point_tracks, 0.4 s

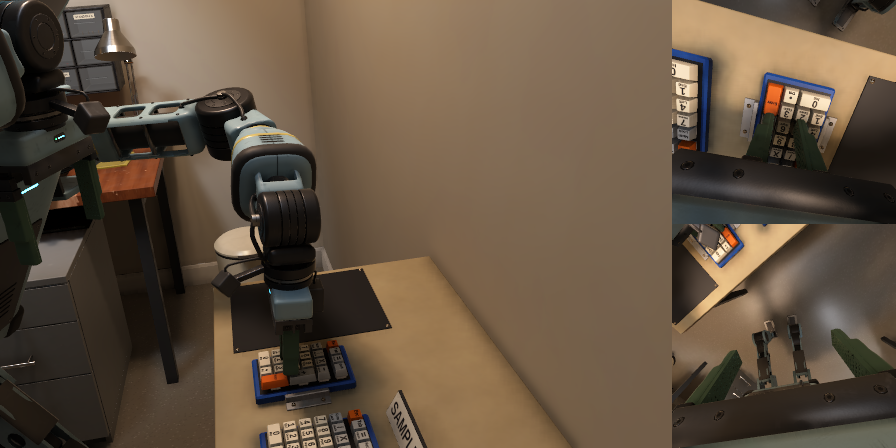R -306 6 694, 6 91 40, -21 40 -89, 110. L -65 185 850, -2 93 38, -19 -37 91, 25. Base. Camera 546, -6 -91 -40
0: (35.2, 124.1, 0.646)
1: (95.0, 206.6, 0.752)
2: (24.7, 254.5, 0.636)
10: (287.5, 279.5, 0.805)
11: (286.1, 348.1, 0.871)
12: (290.1, 367.0, 0.829)
base: (0.000, 0.000, 0.000)

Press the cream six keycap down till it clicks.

10: (285.2, 278.4, 0.803)
11: (288.0, 347.1, 0.869)
12: (291.9, 364.8, 0.831)
